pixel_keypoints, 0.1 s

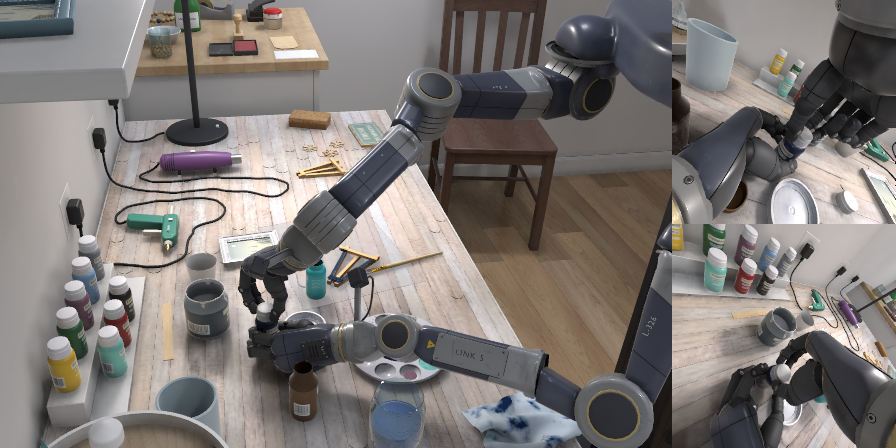R -114 138 1085, -2 85 52, -75 -36 56, 23, tips 15 28 124, 24 65 125, 6 67 124, -10 40 64, -21 39 58. L -112 177 1104, -55 -5 83, 81 -28 52, 29, tips 15 -24 125, 24 -68 126, 6 -68 125, -10 -43 56, -22 -41 51. Camera 768, 2 -85 -53

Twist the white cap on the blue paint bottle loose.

R426534500436630505423621495t507548472i496475490m499476488r500500497l501500498 L469682500440655497423666504t501473492i498514496m499512496r500500501l500500501
